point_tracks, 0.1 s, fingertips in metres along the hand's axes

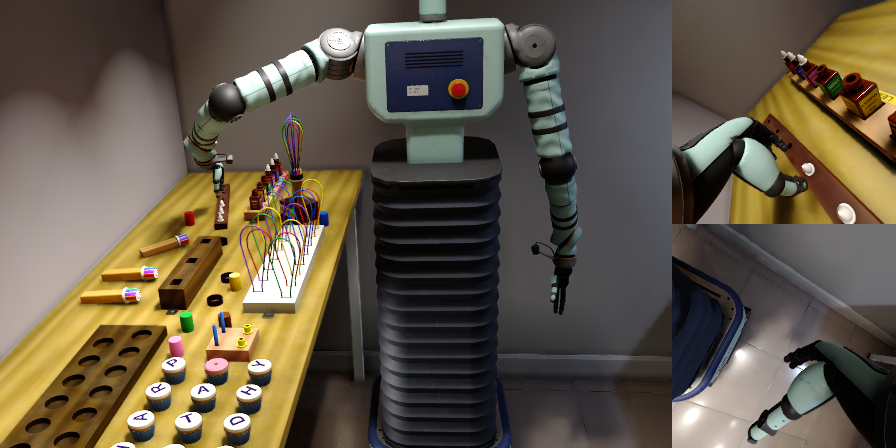R 623 230 2096, -27 91 -33, 38 41 83, 81, tips 13 -10 103, 18 89 104, 3 90 105. L -344 -99 2182, 7 92 38, -5 38 -92, 27, tips 12 -12 105, 13 -66 105, 5 -37 62. Base. Camera 1588, -6 -93 -37
0: (561.4, 264.8, 2.136)
1: (551.8, 298.0, 2.055)
2: (556.7, 309.4, 2.138)
3 thumb: (0.013, -0.010, 0.103)
4 index: (0.018, 0.089, 0.104)
5 middle: (0.003, 0.090, 0.105)
10: (213.3, 150.6, 2.136)
11: (217.2, 192.2, 2.160)
12: (220.2, 186.8, 2.203)
13 thumb: (0.012, -0.012, 0.105)
14 index: (0.013, -0.066, 0.105)
15 middle: (0.005, -0.037, 0.062)
base: (0.000, 0.000, 0.000)

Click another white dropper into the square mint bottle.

0: (561.5, 264.8, 2.136)
1: (551.9, 298.0, 2.055)
2: (556.8, 309.5, 2.138)
10: (213.6, 152.6, 2.140)
11: (217.5, 194.2, 2.163)
12: (220.1, 188.9, 2.206)
13 thumb: (0.013, -0.012, 0.105)
